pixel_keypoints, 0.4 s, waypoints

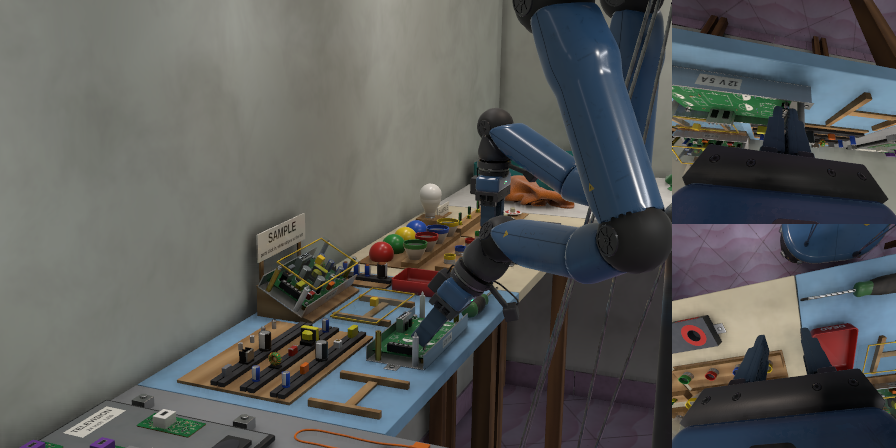R 330 15 2126, 0 97 24, -43 22 -88, 46. L 148 189 1708, -54 74 40, -42 17 -89, 8. Base. Camera 650, -1 -97 -24

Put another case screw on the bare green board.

R655426500 L627591500584668502587663498 B500500500
